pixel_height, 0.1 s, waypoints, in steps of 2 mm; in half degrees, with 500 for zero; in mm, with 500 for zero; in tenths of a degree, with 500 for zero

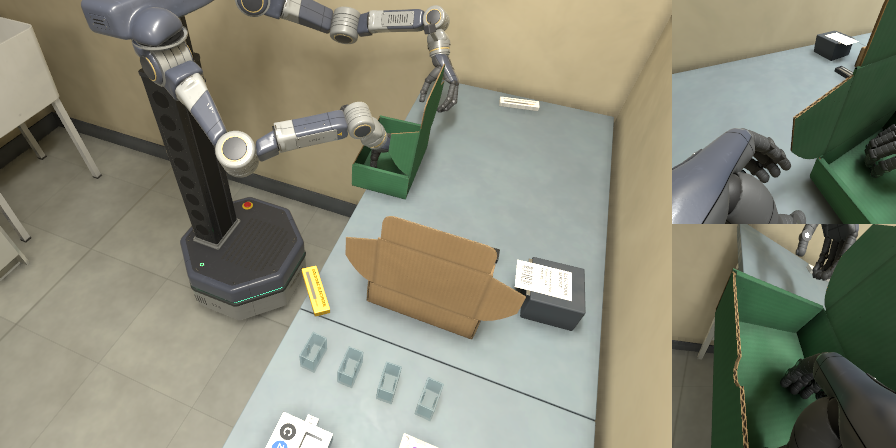R 143 885 1013, 0 100 -1, 84 1 54, 69, tips 15 4 124, 21 89 126, 4 88 125, -12 89 122, -28 91 108. L 284 795 1192, -44 80 -39, -80 -15 59, 46, tips 15 -16 124, 22 -77 126, 4 -78 125, -12 -78 122, -27 -80 109. Base. Camera 1783, 0 74 67, 100 0 0

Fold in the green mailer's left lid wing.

R383171439497501508501t500500500i500497500m500503503r500500500l500500500 L429108494501504497499t500500500i500499500m500500500r500500500l500500500 B500500500
